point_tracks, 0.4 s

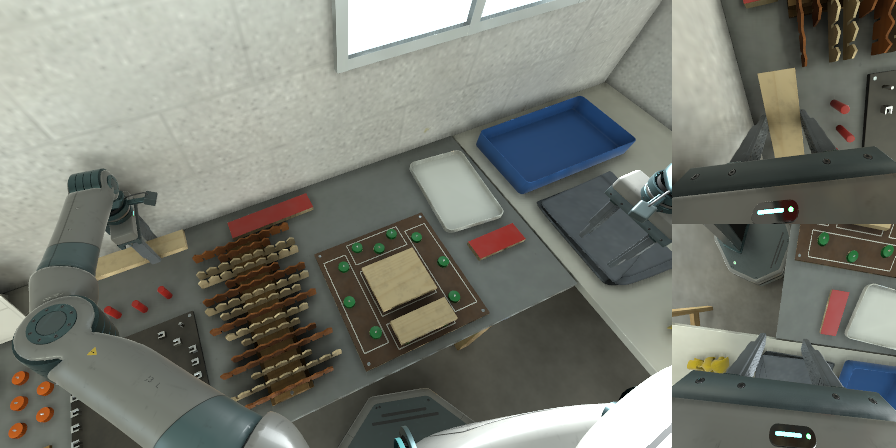R 552 46 734, 3 53 84, -40 -77 50, 66. L -485 65 936, 3 53 84, 39 77 -50, 57. Base. Camera 880, -3 -53 -85
0: (641.0, 213.0, 0.632)
1: (617.1, 262.3, 0.712)
2: (584.9, 229.0, 0.755)
10: (128.5, 223.5, 0.834)
11: (154.0, 259.7, 0.916)
12: (150.3, 236.1, 0.955)
base: (0.000, 0.000, 0.000)

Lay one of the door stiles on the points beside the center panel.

0: (640.9, 212.9, 0.632)
1: (617.0, 262.2, 0.712)
2: (584.8, 229.0, 0.755)
10: (137.3, 214.1, 0.770)
11: (160.3, 252.4, 0.855)
12: (162.6, 230.2, 0.889)
